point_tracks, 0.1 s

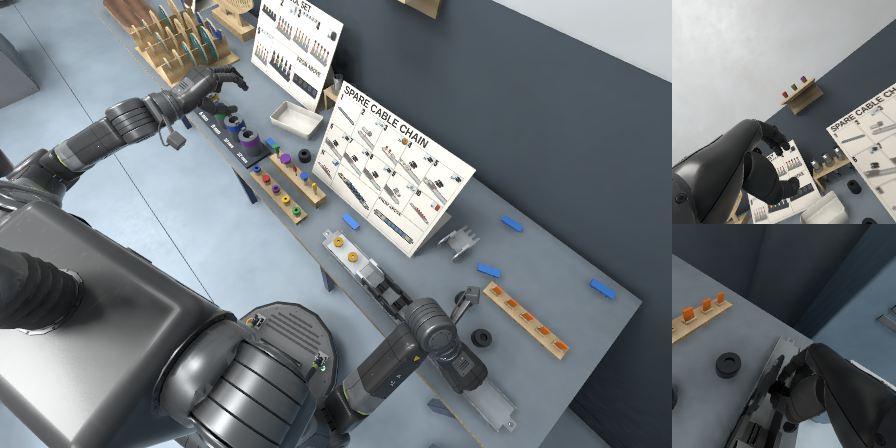R 274 306 682, 15 37 92, 66 65 -37, 9, tips 18 30 124, 18 63 125, 7 45 63, -10 43 56, -22 42 50. L -231 -295 714, 53 -12 84, -47 78 41, 41, tips 15 -19 124, 24 -75 125, 6 -74 125, -10 -40 66, -22 -39 59. Base. Camera 817, -3 -46 -88
0: (472.4, 363.6, 0.572)
1: (453.2, 355.5, 0.687)
2: (463.6, 366.0, 0.676)
3: (0.018, 0.030, 0.124)
4: (0.018, 0.063, 0.125)
5: (0.007, 0.045, 0.063)
6: (-0.010, 0.043, 0.056)
7: (-0.022, 0.042, 0.050)
10: (187.6, 82.3, 0.613)
11: (231.2, 108.1, 0.726)
12: (240.1, 83.3, 0.701)
13: (0.015, -0.019, 0.124)
14: (0.024, -0.075, 0.125)
15: (0.006, -0.074, 0.125)
16: (-0.010, -0.040, 0.066)
17: (-0.022, -0.039, 0.059)
base: (0.000, 0.000, 0.000)

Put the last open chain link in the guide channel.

0: (473.2, 362.0, 0.574)
1: (454.8, 357.1, 0.687)
2: (462.1, 364.4, 0.679)
3: (0.020, 0.057, 0.113)
4: (0.020, 0.035, 0.113)
5: (0.007, 0.045, 0.062)
10: (187.5, 82.3, 0.613)
11: (231.1, 108.2, 0.726)
12: (240.0, 83.2, 0.701)
13: (0.015, -0.018, 0.124)
15: (0.006, -0.075, 0.125)
16: (-0.010, -0.040, 0.065)
17: (-0.022, -0.039, 0.060)
